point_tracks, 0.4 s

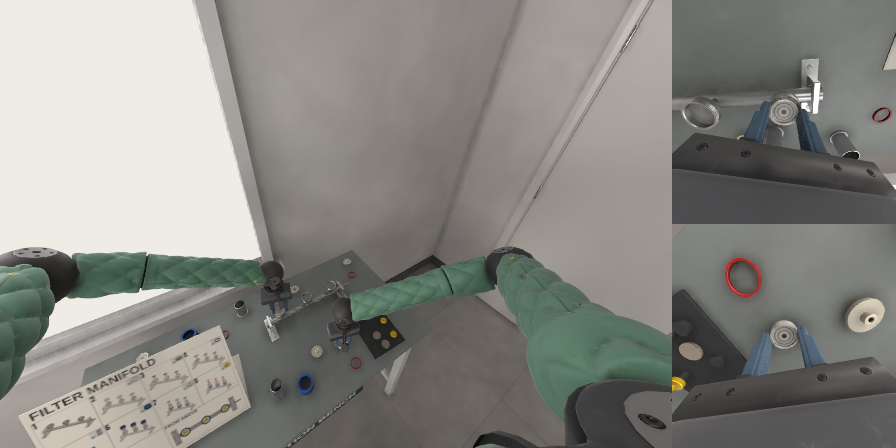R 26 461 875, 0 81 59, -97 15 -21, 37. L -226 340 899, 0 81 59, -97 15 -21, 37. Base. Camera 1711, 0 -81 -59
0: (342.4, 324.4, 0.804)
1: (348.8, 339.2, 0.881)
2: (334.7, 343.0, 0.869)
10: (274.0, 288.6, 0.828)
11: (271.4, 309.3, 0.893)
12: (286.0, 306.0, 0.905)
base: (0.000, 0.000, 0.000)

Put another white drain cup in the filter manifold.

0: (341.3, 315.2, 0.803)
1: (346.6, 331.1, 0.879)
2: (334.9, 334.2, 0.869)
10: (273.7, 288.2, 0.827)
11: (269.5, 309.4, 0.890)
12: (287.4, 305.3, 0.905)
